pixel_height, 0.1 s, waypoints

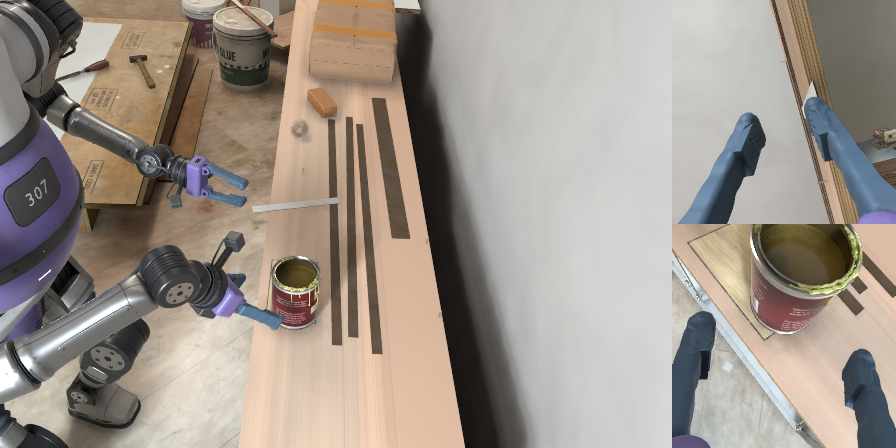R -76 794 715, 54 71 46, 64 0 -76, 100. L -149 847 1083, 94 10 -33, -10 99 3, 34. Camera 881, 5 65 76, 100 -8 0

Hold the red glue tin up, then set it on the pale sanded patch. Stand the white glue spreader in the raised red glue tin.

R266298075501499500500 L239194027500500500500
